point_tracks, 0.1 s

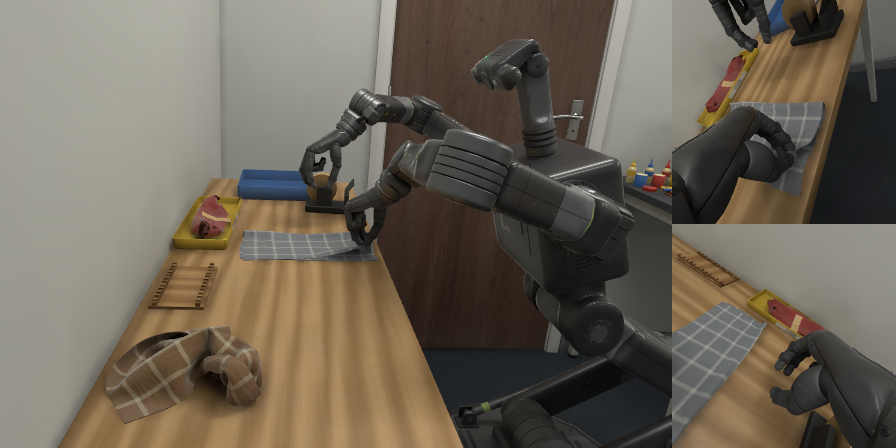R -37 -97 1303, -8 99 10, -97 -6 -23, 23, tips 15 28 124, 24 65 125, 6 66 125, -10 40 66, -22 39 59. L 64 37 1174, -6 94 34, 76 27 -59, 0, tips 15 -42 123, 23 -54 125, 7 -54 125, -10 -43 56, -22 -42 51. Base. Camera 1231, 6 -95 -32
0: (323.7, 132.6, 1.291)
1: (328.3, 183.4, 1.308)
2: (311.0, 182.1, 1.298)
3: (0.015, 0.028, 0.124)
4: (0.024, 0.065, 0.125)
5: (0.006, 0.066, 0.125)
6: (-0.010, 0.040, 0.066)
7: (-0.022, 0.039, 0.059)
10: (369.0, 186.8, 1.133)
11: (368.1, 241.2, 1.168)
12: (360.8, 238.5, 1.180)
13: (0.015, -0.042, 0.123)
14: (0.023, -0.054, 0.125)
15: (0.007, -0.054, 0.125)
16: (-0.010, -0.043, 0.056)
17: (-0.022, -0.042, 0.051)
base: (0.000, 0.000, 0.000)

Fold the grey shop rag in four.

5: (0.007, 0.066, 0.125)
7: (-0.021, 0.039, 0.059)
10: (369.7, 188.6, 1.128)
11: (368.7, 243.1, 1.163)
12: (361.4, 240.4, 1.175)
13: (0.018, -0.063, 0.114)
14: (0.021, -0.045, 0.121)
15: (0.005, -0.042, 0.119)
16: (-0.010, -0.042, 0.056)
17: (-0.021, -0.042, 0.051)
